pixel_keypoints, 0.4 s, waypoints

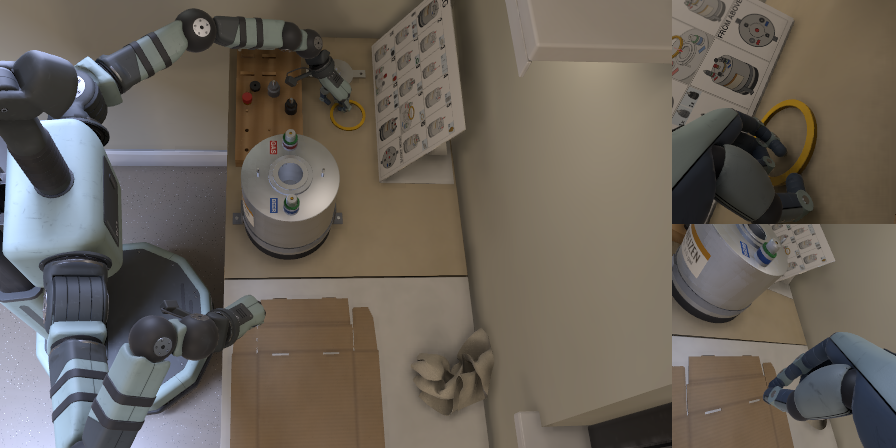R -169 178 1237, -9 40 91, 73 -60 33, 0, tips 13 37 104, 14 46 105, 5 37 57, -8 35 50. L -5 -307 1771, -9 41 91, -87 -48 13, 11, tips 14 -23 91, 14 -56 92, 5 -36 62, -8 -34 55. Base. Camera 2264, 9 -40 -91

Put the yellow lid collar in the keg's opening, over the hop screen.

R405614500402649499413636501t500502499i500497499m500500500r500500500 L500287505490321505503332505t500500500i500501500m500500499r500500500 B500500500
